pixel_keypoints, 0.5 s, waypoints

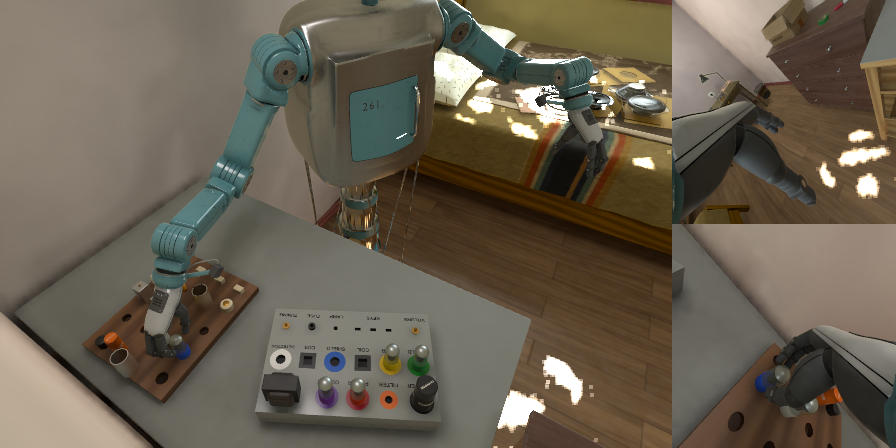R -340 248 819, 3 72 69, -39 64 -66, 38, tips 15 20 124, 24 73 125, 7 73 125. L 631 -168 1024, 3 72 70, -47 -61 64, 96, tips 15 12 123, 21 -106 124, 4 -106 125. Base. Camera 816, -3 -72 -70

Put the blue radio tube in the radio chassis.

R322623500347661491336681510t500512500i500489500m500487500 L753344500 B500500500
